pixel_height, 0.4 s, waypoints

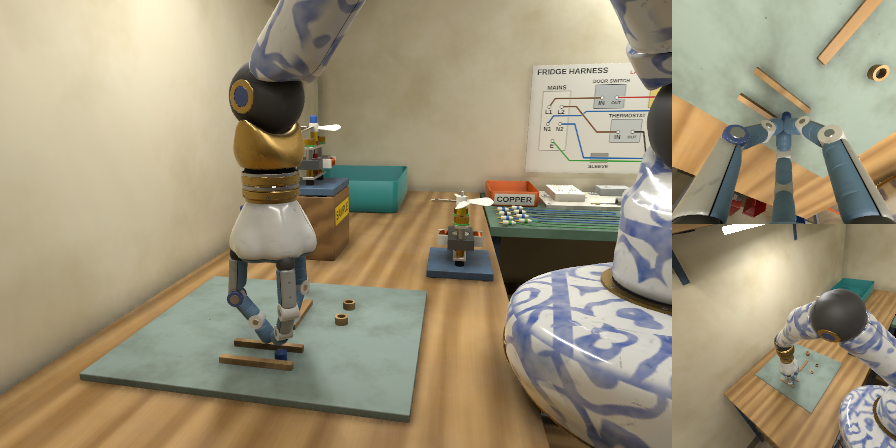R -69 242 499, -1 100 -1, 100 0 -9, 0, tips 0 -9 146, 7 3 145, -6 3 144. Base. Camera 290, 0 24 97, 100 1 0

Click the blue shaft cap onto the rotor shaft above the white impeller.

R277335042t500501501i499500502m500500502 B500500500
